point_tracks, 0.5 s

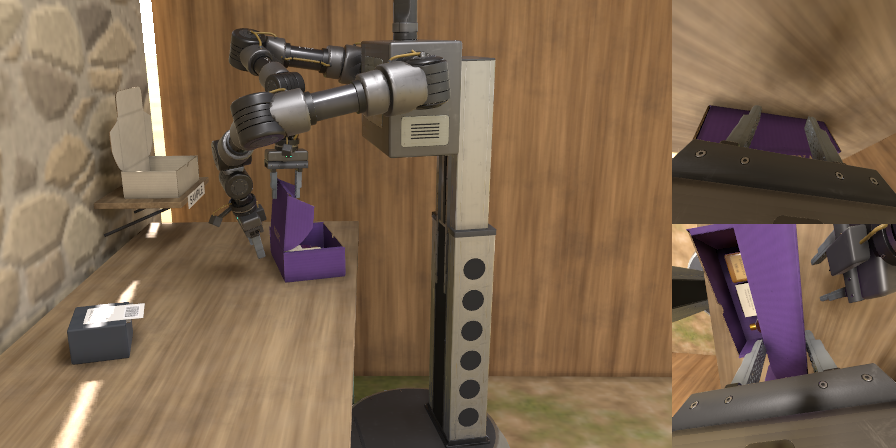R -137 -83 1799, -3 96 26, -95 5 -31, 53. L -211 60 1750, 18 80 57, -38 -48 79, 62. Base. Camera 617, -2 -96 -28
0: (285.4, 149.1, 1.767)
1: (297.8, 192.2, 1.810)
2: (271.8, 193.2, 1.787)
10: (244.0, 208.9, 1.681)
11: (251.4, 238.0, 1.782)
12: (260.1, 253.5, 1.717)
base: (0.000, 0.000, 0.000)

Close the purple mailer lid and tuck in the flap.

0: (299.8, 162.5, 1.788)
1: (306.1, 206.4, 1.828)
2: (279.4, 203.8, 1.801)
10: (244.8, 208.4, 1.685)
11: (252.0, 237.4, 1.786)
12: (260.8, 253.0, 1.722)
